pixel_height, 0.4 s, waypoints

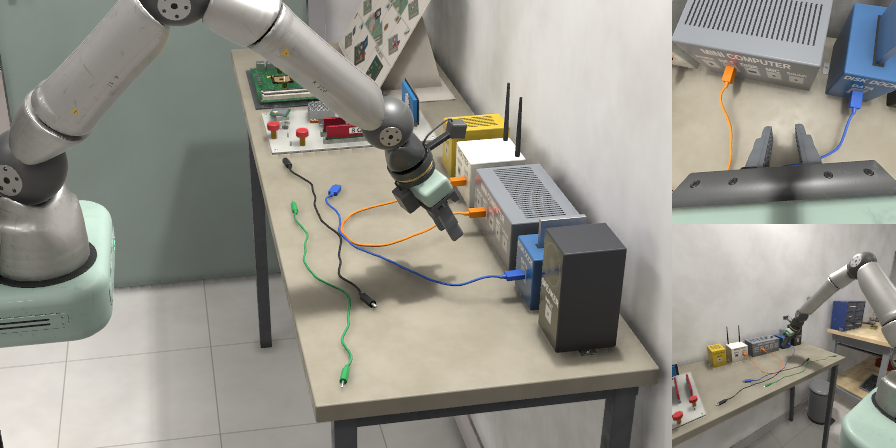R 160 811 1551, 44 87 21, 44 0 -90, 29. Base. Camera 893, -1 46 89, 100 2 0

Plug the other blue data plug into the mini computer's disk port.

R388194076500460500500
